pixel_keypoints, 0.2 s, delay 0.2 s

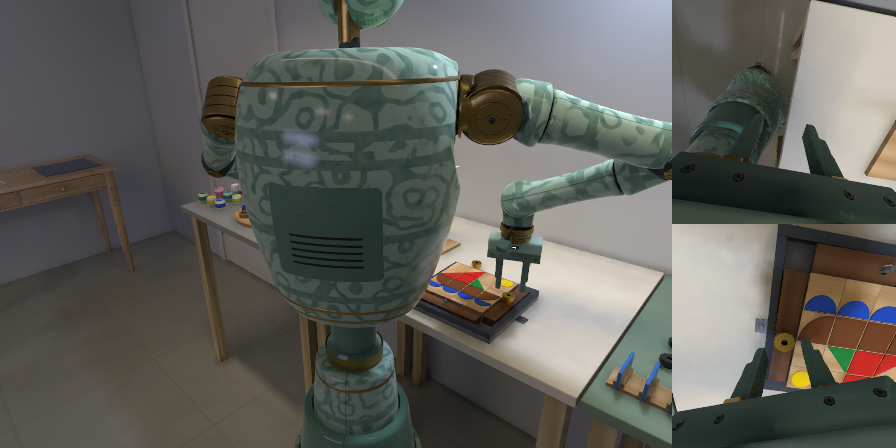R 409 142 1043, 5 92 38, -91 -11 40, 42. L -16 84 1217, 4 92 39, 77 -28 58, 49. Base. Camera 628, -4 -92 -38

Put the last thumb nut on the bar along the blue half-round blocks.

R669506543678573553650574531 L491484500504538502482551498 B500500500
